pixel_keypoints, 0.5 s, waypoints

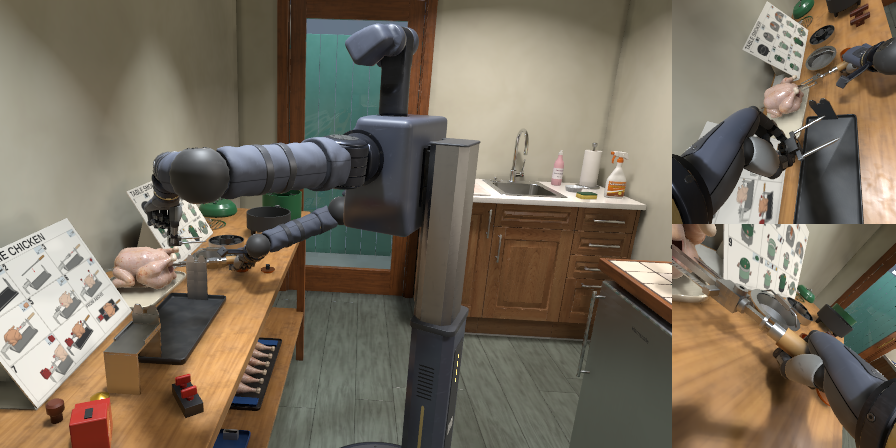R -323 171 1593, -19 83 52, -38 -55 74, 0, tips 41 77 94, 20 40 66, 7 38 66, -10 34 61, -20 33 60. L -412 36 1196, -3 96 27, 51 25 -82, 7, tips 15 -31 124, 15 -61 125, 7 -45 63, -10 -43 56, -22 -42 51. Base. Camera 613, 4 -96 -27

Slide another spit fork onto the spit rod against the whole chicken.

R402532495398578495397573495t498504497i501501496m501502497r499502495l501502497 L333450500338521502336518497t505462481i508536479m500501501r500500500l501500500 B500500500
